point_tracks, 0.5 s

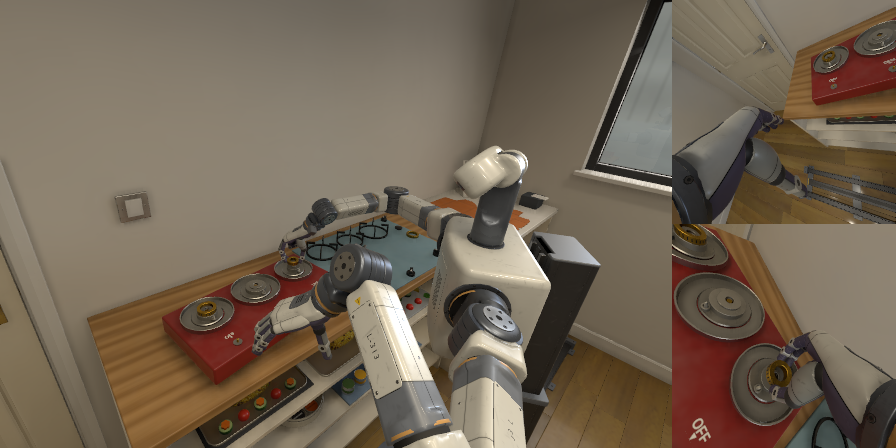R -156 127 1199, -6 90 42, -98 -13 13, 37, tips 15 20 124, 24 72 125, 6 72 125, -11 43 56, -22 42 51. L -74 224 603, -6 90 42, 97 15 -17, 96, tips 15 12 123, 21 -106 124, 4 -106 125, -13 -107 122, -28 -104 102. Base. Camera 754, 6 -90 -42
0: (292.3, 228.3, 1.148)
1: (299.6, 259.0, 1.195)
2: (284.5, 256.8, 1.203)
3: (0.015, 0.020, 0.124)
4: (0.024, 0.072, 0.125)
5: (0.006, 0.072, 0.125)
6: (-0.011, 0.043, 0.056)
7: (-0.022, 0.042, 0.051)
10: (295.5, 292.1, 0.552)
11: (325.4, 352.5, 0.592)
12: (265.0, 338.9, 0.613)
13: (0.015, 0.012, 0.123)
14: (0.021, -0.106, 0.124)
15: (0.004, -0.106, 0.125)
16: (-0.013, -0.107, 0.122)
17: (-0.028, -0.104, 0.102)
base: (0.000, 0.000, 0.000)

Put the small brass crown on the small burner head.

0: (292.6, 229.3, 1.149)
1: (297.9, 259.7, 1.197)
2: (286.8, 258.0, 1.203)
3: (0.015, 0.034, 0.121)
4: (0.023, 0.065, 0.124)
5: (0.006, 0.065, 0.124)
6: (-0.011, 0.043, 0.055)
10: (295.3, 292.4, 0.551)
11: (325.3, 352.8, 0.592)
12: (264.9, 339.1, 0.612)
